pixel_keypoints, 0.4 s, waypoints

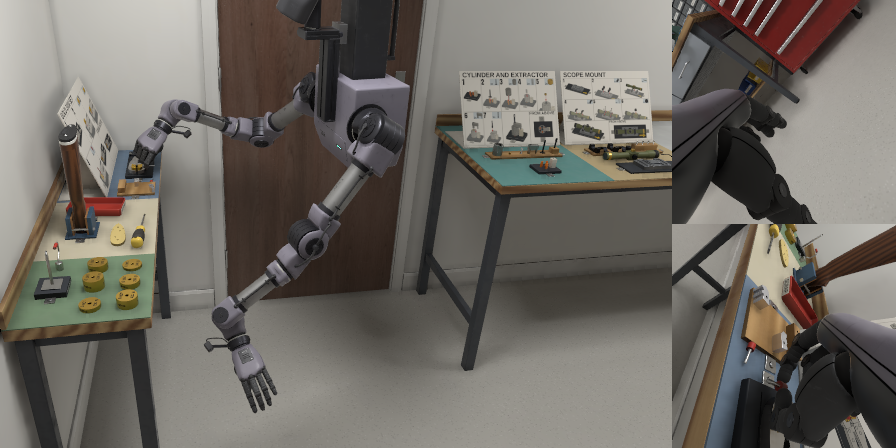R -662 -198 2054, -47 80 37, -13 35 -93, 0, tips 16 35 108, 22 54 109, 5 44 66, -12 41 59, -27 39 54. L -228 476 1633, 26 91 32, -34 -22 91, 96, tips 15 12 123, 26 -105 124, 5 -106 125, -16 -106 122, -40 -102 103. Base. Camera 1655, 6 -88 -47

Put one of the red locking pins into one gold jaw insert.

R321387448311429454307432454t500503499i500498499m500500501r500500501l500500501 L404702499413741499422772499t500500500
